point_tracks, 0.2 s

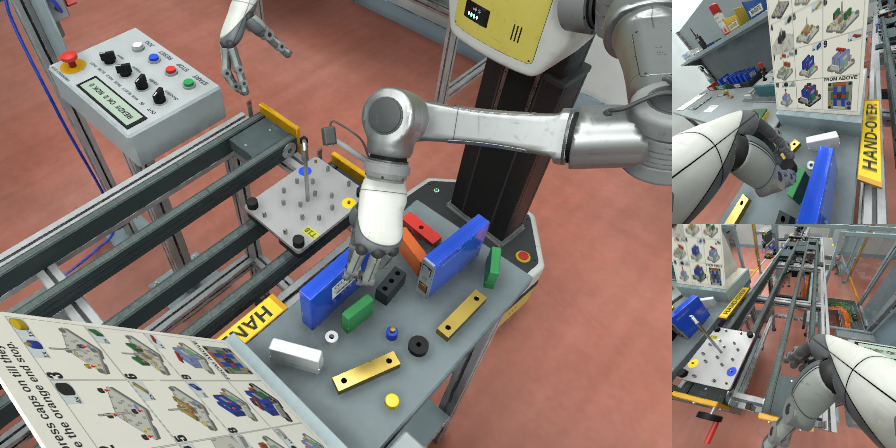R -145 -315 1081, 49 68 54, -74 66 -15, 104, tips 9 -10 133, 25 112 135, 7 113 135, -11 113 131. L 28 64 808, -21 63 74, -5 -77 64, 12, tips 16 -36 134, 27 -65 135, 7 -64 135, -11 -46 61. Base. Camera 815, 0 -63 -78
0: (228.9, 16.9, 1.017)
1: (286.9, 50.8, 1.091)
2: (241.0, 87.8, 1.072)
3: (0.009, -0.010, 0.133)
4: (0.025, 0.112, 0.135)
5: (0.007, 0.113, 0.135)
6: (-0.011, 0.113, 0.131)
10: (373.9, 213.9, 0.719)
11: (352.6, 256.2, 0.818)
12: (354.0, 273.3, 0.798)
13: (0.016, -0.036, 0.134)
14: (0.027, -0.065, 0.135)
15: (0.007, -0.064, 0.135)
16: (-0.011, -0.046, 0.061)
base: (0.000, 0.000, 0.000)

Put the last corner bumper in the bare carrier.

0: (228.9, 16.7, 1.016)
1: (286.9, 50.7, 1.091)
2: (241.0, 87.6, 1.072)
10: (377.2, 184.1, 0.738)
11: (357.4, 229.1, 0.837)
12: (356.6, 239.2, 0.825)
13: (0.017, -0.056, 0.127)
14: (0.024, -0.052, 0.131)
15: (0.006, -0.057, 0.131)
